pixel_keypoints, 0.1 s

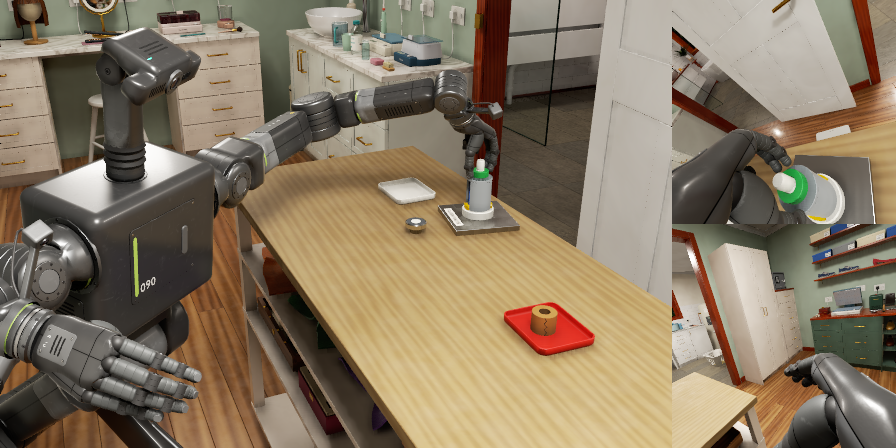R -186 160 803, 76 38 52, 54 6 -84, 96, tips 15 -12 123, 21 106 124, 4 106 125, -13 107 122, -28 104 102. L 326 -125 1644, 1 91 41, -70 30 -64, 51, tips 15 -14 125, 24 -80 126, 7 -80 126, -10 -40 65, -21 -39 59. Base. Camera 699, -2 -91 -41

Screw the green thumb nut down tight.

R231665499316696499352731499 L644340500640424495643409505t500500500i500499500m500499500r499500501l500500500 B500500500
